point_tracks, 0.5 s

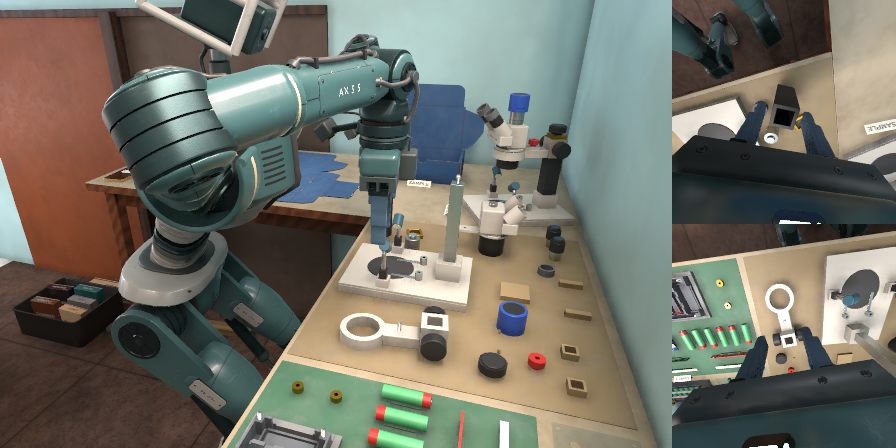R 64 4 665, 1 91 41, 20 -41 89, 48. L 104 -63 1043, 0 91 41, 73 -28 62, 50. Base. Camera 472, -1 -91 -41
0: (382.3, 143.6, 0.616)
1: (377.0, 236.1, 0.635)
2: (382.5, 216.5, 0.696)
10: (383.5, 142.5, 0.994)
11: (391.6, 191.3, 1.065)
12: (370.7, 199.0, 1.022)
base: (0.000, 0.000, 0.000)

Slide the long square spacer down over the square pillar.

10: (383.1, 144.5, 0.996)
11: (385.5, 195.2, 1.055)
12: (376.6, 198.5, 1.036)
